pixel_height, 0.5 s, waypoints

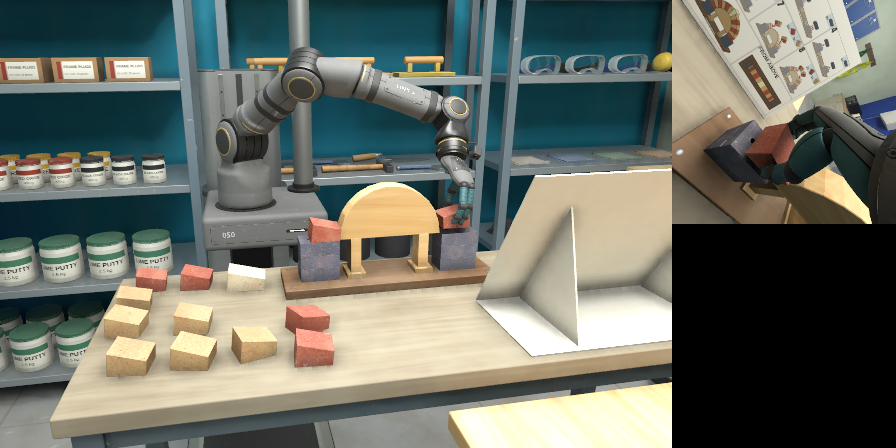R 231 296 998, -22 97 -6, 20 -1 -98, 44, tips 12 10 104, 18 67 105, 3 67 105. Base. Camera 423, 0 30 95, 100 1 0

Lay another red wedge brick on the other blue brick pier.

R450219117500500499485t502529493i499483497m500488497 B500500500
